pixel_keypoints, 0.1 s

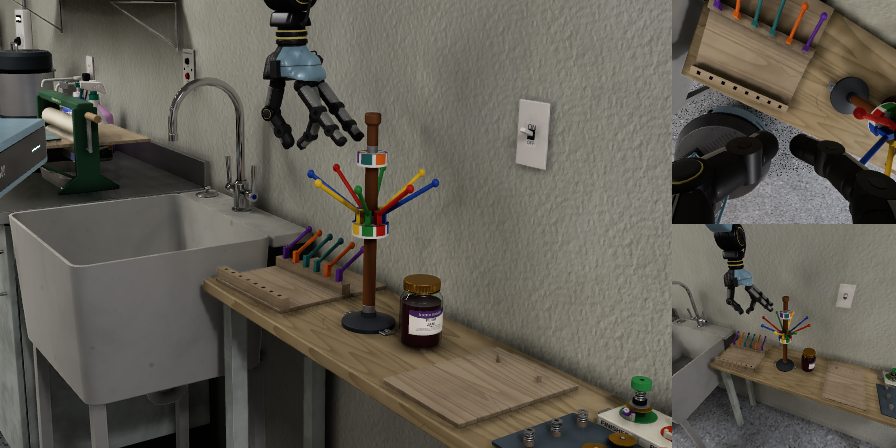R -78 -165 1736, 2 97 25, 85 11 -52, 9, tips 0 -17 175, 30 121 160, 0 15 177, -30 121 161. Camera 612, 1 -97 -25

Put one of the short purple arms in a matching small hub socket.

R450300517445391515462391521t500498501i500505496m500502501r500505495
